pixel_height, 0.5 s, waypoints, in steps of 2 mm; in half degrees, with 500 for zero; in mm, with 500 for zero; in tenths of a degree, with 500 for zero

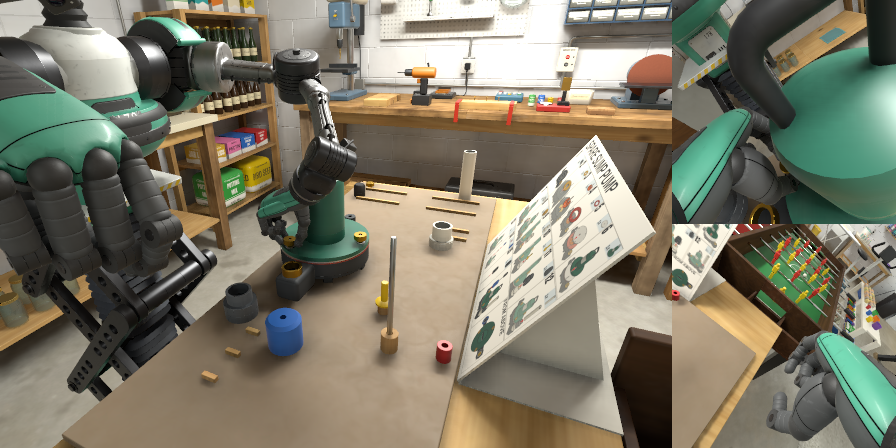R -147 129 203, 0 100 1, 94 0 -35, 14, tips 18 26 107, 17 68 108, 7 43 74, -10 41 66, -22 39 60. L -101 343 655, -1 98 18, 90 9 -44, 20, tips 14 -26 124, 24 -62 125, 7 -61 126, -10 -40 66, -22 -39 59. Base. Camera 1254, -1 43 90, 100 3 0

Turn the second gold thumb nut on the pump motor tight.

R107275562500500500501t500500500i500500500m500500499r500500500l500500500 L287237456500627499481t503474492i497512496m499514494r500500497l501499498 B500500500
